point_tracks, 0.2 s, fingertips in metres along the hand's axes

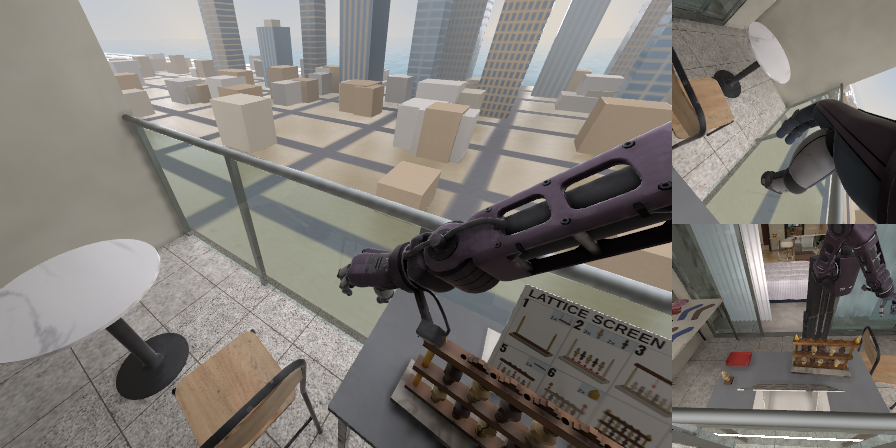R 50 120 427, 4 58 81, -92 -29 25, 42, tips 12 12 104, 20 66 105, 5 67 105, -8 34 56, -18 33 50. Base. Head 10 38. Camera 747, 0 -79 -61
0: (368.6, 260.5, 0.330)
1: (381.3, 298.6, 0.419)
2: (347.3, 285.9, 0.435)
3 thumb: (0.012, 0.012, 0.104)
4 index: (0.020, 0.066, 0.105)
5 middle: (0.005, 0.067, 0.105)
6 ring: (-0.008, 0.034, 0.056)
7 little: (-0.018, 0.033, 0.050)
base: (0.000, 0.000, 0.000)
head: (0.180, 0.659)

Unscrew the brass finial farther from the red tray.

0: (381.2, 248.0, 0.356)
1: (387.1, 299.2, 0.429)
2: (360.3, 277.1, 0.460)
7 little: (-0.018, 0.033, 0.051)
